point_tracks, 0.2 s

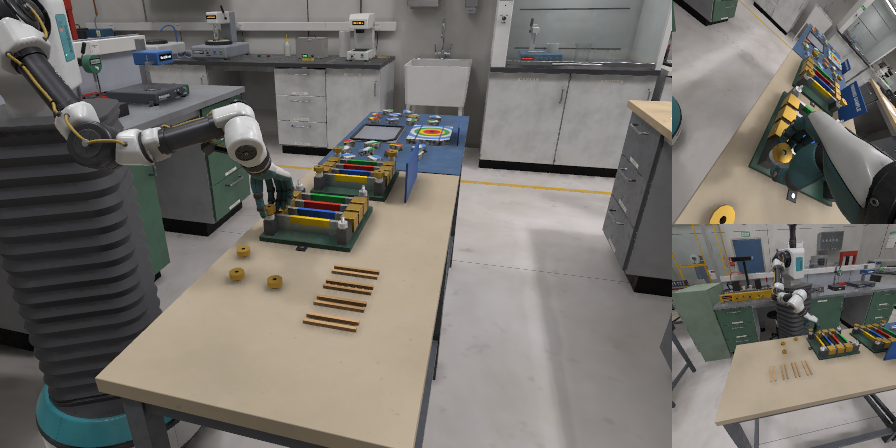R -163 -37 1130, 2 91 42, 33 -41 85, 34, tips 15 22 124, 21 72 125, 4 71 125, -12 72 122, -27 74 110. Base. Camera 1381, -1 -90 -43
0: (263.1, 159.4, 1.080)
1: (262.1, 211.9, 1.107)
2: (272.2, 203.3, 1.154)
3: (0.015, 0.022, 0.124)
4: (0.021, 0.072, 0.125)
5: (0.004, 0.071, 0.125)
6: (-0.012, 0.072, 0.122)
7: (-0.027, 0.074, 0.110)
base: (0.000, 0.000, 0.000)

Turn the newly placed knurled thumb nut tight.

0: (263.7, 159.5, 1.080)
1: (265.7, 212.1, 1.107)
2: (269.7, 203.1, 1.155)
6: (-0.012, 0.073, 0.122)
7: (-0.027, 0.075, 0.110)
